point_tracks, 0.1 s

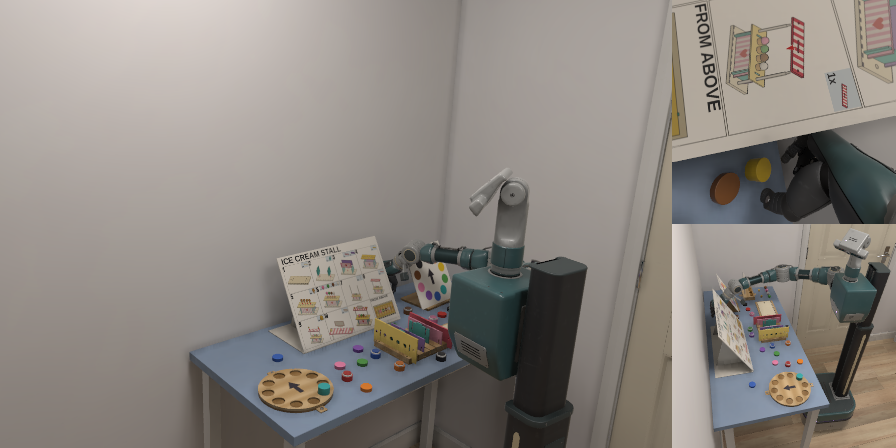R 176 240 2268, 6 75 66, -97 -11 21, 26, tips 24 18 125, 15 76 125, 6 43 74, -10 40 66, -21 39 60. Base. Camera 910, 4 -96 -28
0: (382.8, 265.1, 2.190)
1: (389.2, 289.1, 2.263)
2: (376.7, 287.5, 2.273)
3: (0.024, 0.018, 0.125)
4: (0.015, 0.076, 0.125)
5: (0.006, 0.043, 0.074)
6: (-0.010, 0.040, 0.066)
7: (-0.021, 0.039, 0.060)
base: (0.000, 0.000, 0.000)

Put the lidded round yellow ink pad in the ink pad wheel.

0: (382.2, 265.2, 2.189)
1: (388.8, 289.3, 2.263)
2: (376.1, 287.6, 2.273)
3: (0.015, 0.018, 0.124)
